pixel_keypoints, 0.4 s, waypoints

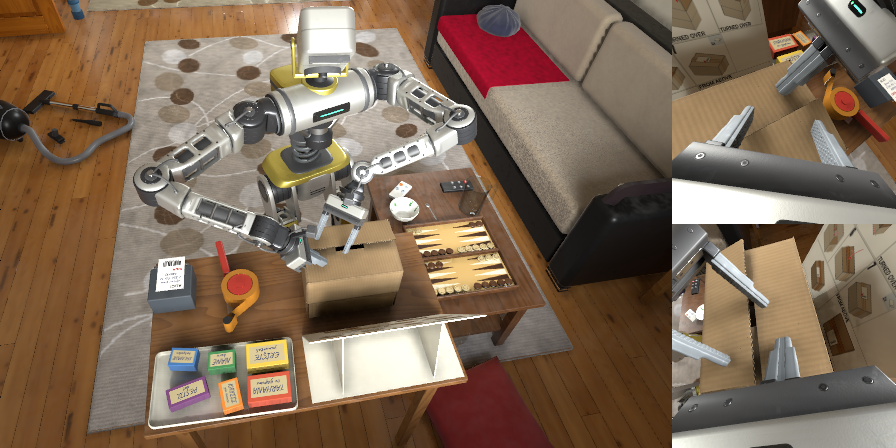R -39 100 1234, 63 41 66, 18 75 -64, 0. L -11 50 1264, -39 91 12, -87 -41 29, 80. Base. Camera 1215, 4 -65 -76

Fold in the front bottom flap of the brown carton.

R454531503484549506485561502 L512475514482523510510544512 B500500500
